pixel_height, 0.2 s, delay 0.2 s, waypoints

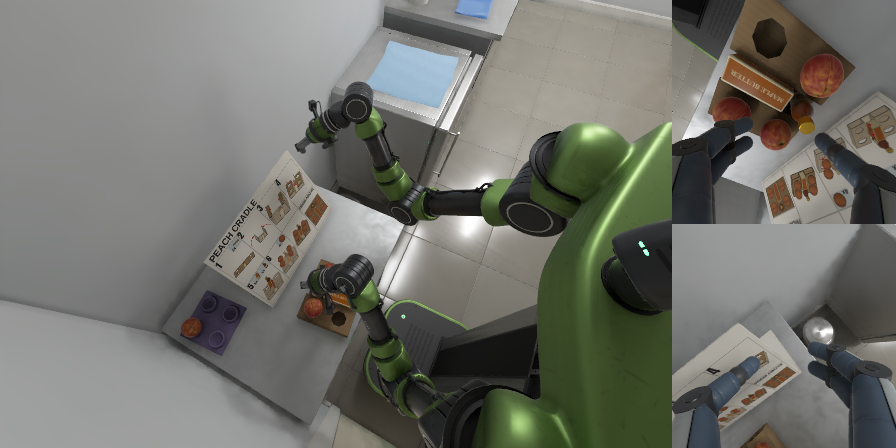R -98 738 622, -30 90 30, 86 12 50, 51, tips 0 -35 145, 12 34 146, -12 33 146. L -69 902 241, -5 98 21, -99 -2 -11, 67, tips 0 42 145, 12 -41 146, -12 -42 147. Base. Camera 1036, -4 90 44, 100 4 0

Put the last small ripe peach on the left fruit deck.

R313145298500500500501t500500500i500500500m500500500 L285291136483507502501t500500500i500500500m500499500 B500500499
